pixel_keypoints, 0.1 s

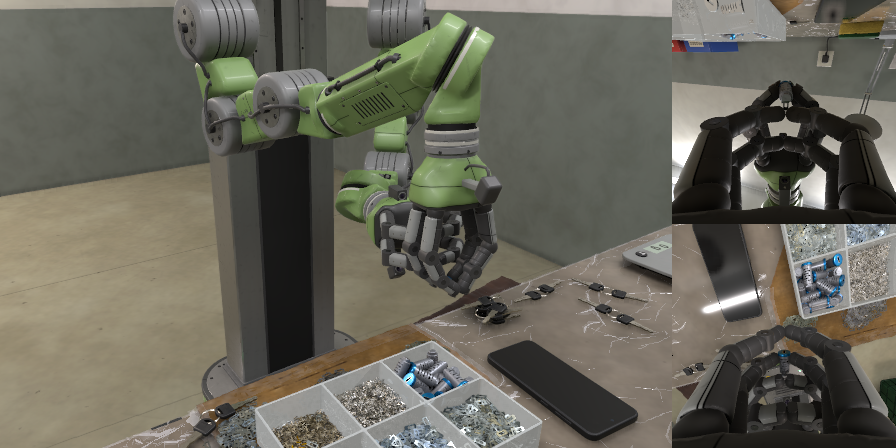R 137 65 678, 5 96 26, -95 13 -29, 0, tips 18 -5 146, 18 8 146, -18 12 146, -18 -13 147. L 126 31 695, 32 29 -90, 94 -15 29, 0, tips 18 9 131, 18 -7 131, -18 -6 131, -18 6 131. Camera 1185, 0 -93 -38

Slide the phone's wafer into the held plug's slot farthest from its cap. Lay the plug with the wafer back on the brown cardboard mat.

Rt500502500i500497499m500496498r500504498 L560495500t500498499i500504498m500503498r500497498
